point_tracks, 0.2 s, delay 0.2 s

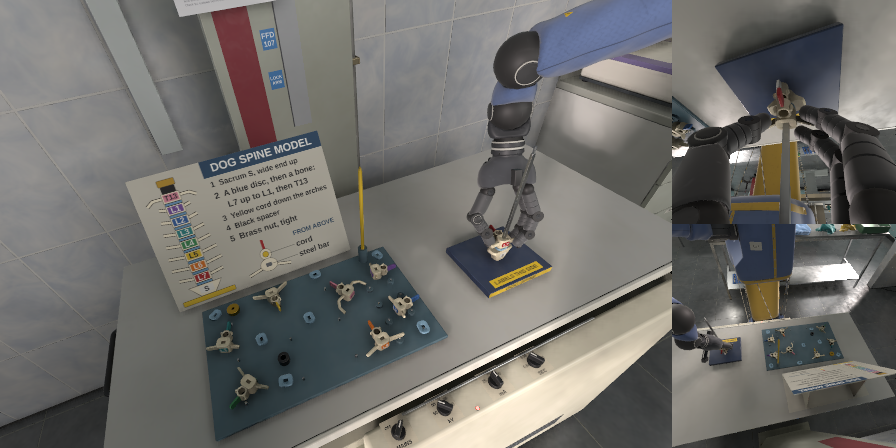R 363 27 723, 10 95 30, 100 -10 -3, 33, tips 0 -28 176, 15 29 178, -15 25 178. Base. Camera 616, -9 -74 -67
0: (504.7, 181.2, 0.687)
1: (489.5, 236.7, 0.724)
2: (514.1, 234.4, 0.722)
3: (0.000, -0.028, 0.176)
4: (0.015, 0.029, 0.178)
5: (-0.015, 0.025, 0.178)
base: (0.000, 0.000, 0.000)

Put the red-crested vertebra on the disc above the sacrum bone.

0: (507.5, 166.9, 0.670)
1: (490.5, 222.7, 0.716)
2: (513.6, 220.6, 0.715)
3: (0.000, -0.027, 0.176)
4: (0.015, 0.027, 0.178)
5: (-0.015, 0.026, 0.178)
